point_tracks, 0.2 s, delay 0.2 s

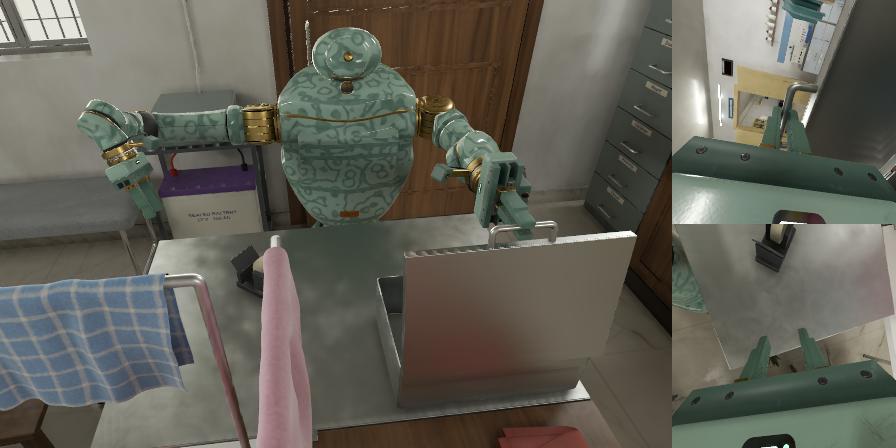R -409 -33 1032, 38 86 34, 2 36 -93, 40. L 264 4 649, 10 58 -80, 3 81 59, 10. Base. Camera 769, -3 -81 -59
0: (123.4, 159.6, 0.991)
1: (156.8, 203.9, 1.060)
2: (147.4, 212.8, 1.004)
10: (490.8, 181.8, 0.745)
11: (520.5, 234.0, 0.657)
12: (524.9, 216.9, 0.640)
base: (0.000, 0.000, 0.000)

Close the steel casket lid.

0: (123.4, 159.3, 0.991)
1: (156.7, 203.6, 1.060)
2: (147.3, 212.4, 1.004)
10: (482.0, 173.2, 0.778)
11: (508.9, 222.1, 0.691)
12: (512.6, 207.5, 0.675)
